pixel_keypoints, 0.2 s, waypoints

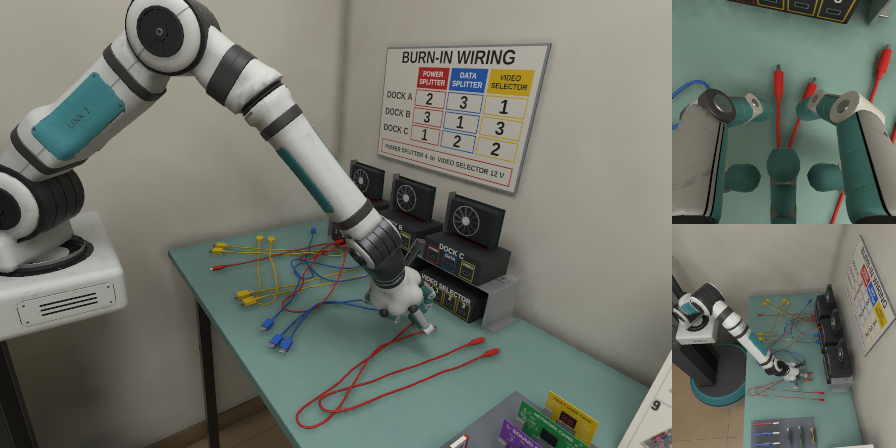R 147 187 792, 34 63 70, -4 75 -66, 36, tips 0 -30 146, 29 -9 147, 16 22 108, 12 -17 93, -26 -8 108. Base. Camera 1305, 6 -93 -36

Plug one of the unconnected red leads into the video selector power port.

R562599552573625544576657551t500501499i500500500m500500500r500500500l500500500 B500500500
